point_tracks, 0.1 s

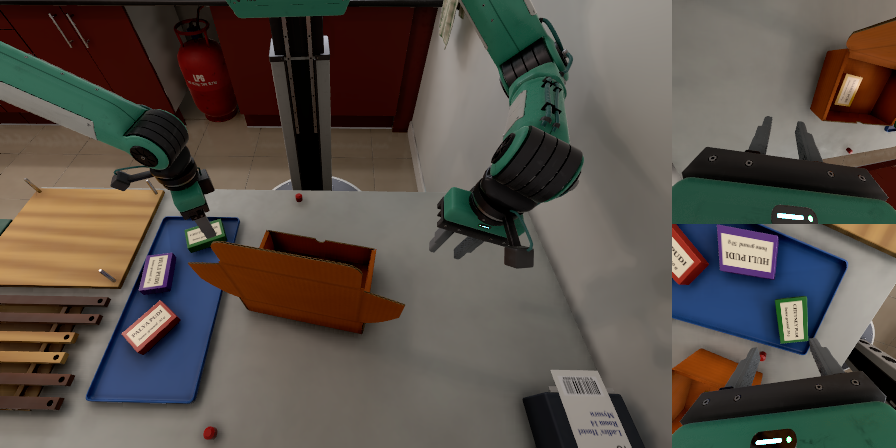R -280 -13 655, 1 58 81, -46 -72 52, 74. L 194 41 535, -20 54 82, -96 -28 -5, 35. Base. Camera 619, 0 -58 -81
0: (180.1, 177.7, 0.558)
1: (209.1, 233.3, 0.631)
2: (198.5, 202.0, 0.680)
10: (487.9, 206.8, 0.437)
11: (431.3, 242.5, 0.534)
12: (461.1, 251.1, 0.537)
base: (0.000, 0.000, 0.000)

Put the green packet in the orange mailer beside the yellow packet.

0: (169.3, 174.5, 0.566)
1: (197.4, 230.3, 0.639)
2: (191.2, 198.4, 0.689)
10: (487.5, 206.5, 0.437)
11: (431.0, 242.2, 0.534)
12: (460.8, 250.8, 0.536)
